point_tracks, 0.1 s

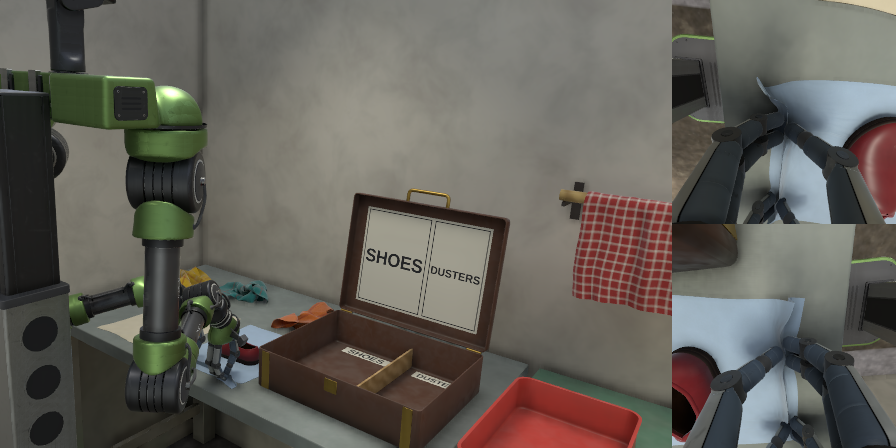R -291 383 1510, -5 97 24, -58 16 -80, 0, tips 0 -9 147, 12 7 147, -12 8 148. L -398 360 1586, -4 97 23, 59 -16 79, 0, tips 0 9 146, 12 -9 147, -12 -7 147. Base. Camera 1532, 5 -97 -23
0: (223.0, 327.8, 1.481)
1: (225.6, 369.4, 1.518)
2: (219.9, 372.2, 1.502)
3: (0.000, -0.009, 0.147)
4: (0.012, 0.007, 0.147)
5: (-0.012, 0.008, 0.148)
10: (187.7, 313.9, 1.558)
11: (191.3, 354.0, 1.594)
12: (185.5, 356.5, 1.578)
13: (0.000, 0.009, 0.146)
14: (0.012, -0.009, 0.147)
15: (-0.012, -0.007, 0.147)
base: (0.000, 0.000, 0.000)

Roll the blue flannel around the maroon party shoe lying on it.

0: (223.1, 329.2, 1.482)
1: (225.6, 370.9, 1.518)
2: (219.9, 373.7, 1.502)
3: (0.000, -0.008, 0.146)
4: (0.012, 0.001, 0.147)
5: (-0.012, 0.007, 0.147)
10: (187.4, 315.3, 1.559)
11: (190.8, 355.4, 1.594)
12: (185.0, 357.9, 1.578)
13: (0.000, 0.010, 0.145)
14: (0.012, -0.003, 0.147)
15: (-0.012, -0.001, 0.147)
